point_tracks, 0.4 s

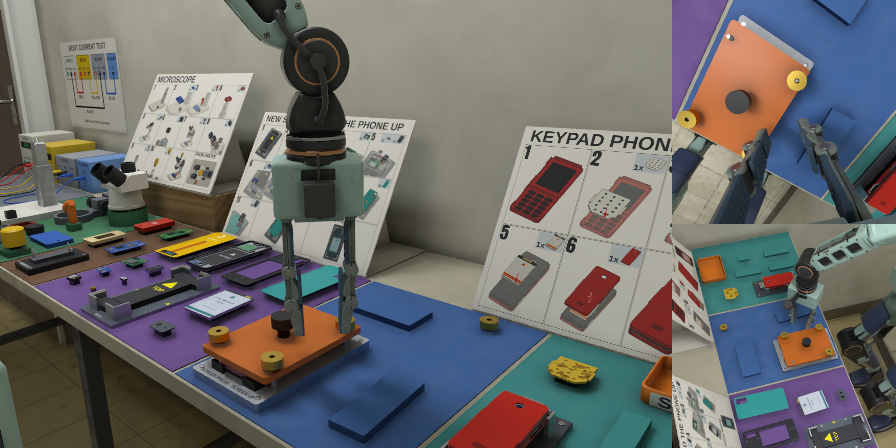R -17 104 652, 2 96 28, 100 -4 7, 40. Base. Camera 366, -3 -96 -27
0: (317.2, 212.5, 0.619)
1: (294.3, 313.9, 0.650)
2: (346.0, 311.1, 0.654)
base: (0.000, 0.000, 0.000)

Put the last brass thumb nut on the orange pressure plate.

0: (379.0, 202.7, 0.655)
1: (364.2, 307.2, 0.663)
2: (392.5, 289.4, 0.713)
